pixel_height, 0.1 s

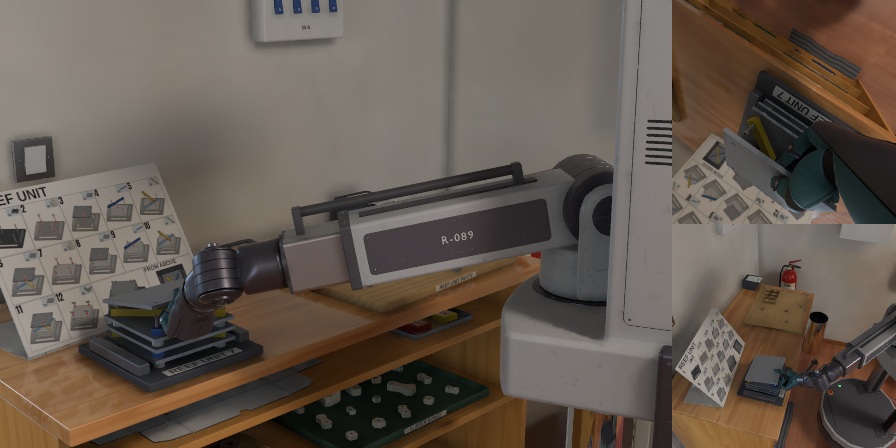R -264 508 1446, -53 -5 84, 3 100 8, 0, tips 16 38 122, 24 53 121, 6 53 121, -8 29 71, -16 29 62. Base. Camera 627, 0 25 97, 100 1 0

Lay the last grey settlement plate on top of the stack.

R179298120498501500500t506538475i494480490m499483489r500500498l501500502 B500500500
